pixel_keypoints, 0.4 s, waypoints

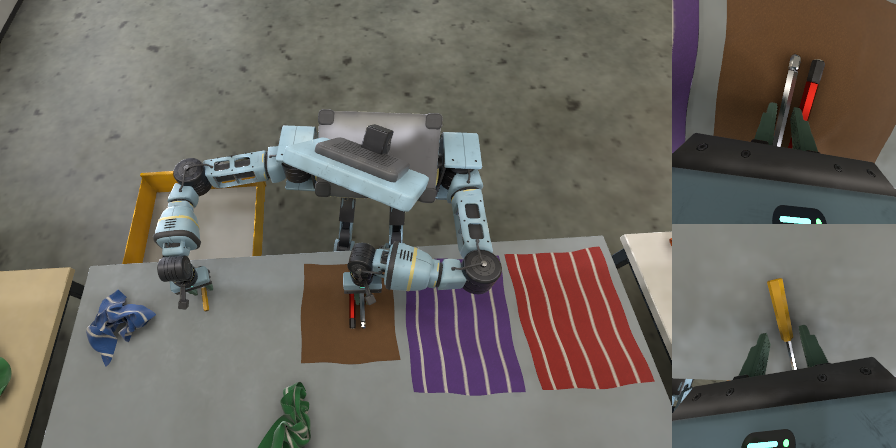R -442 217 1229, 5 44 90, -95 31 -9, 42. L 84 241 1173, 6 69 72, -100 4 5, 21. Base. Camera 2000, -5 -45 -89

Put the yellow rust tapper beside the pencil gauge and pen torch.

R354581511 L525573482
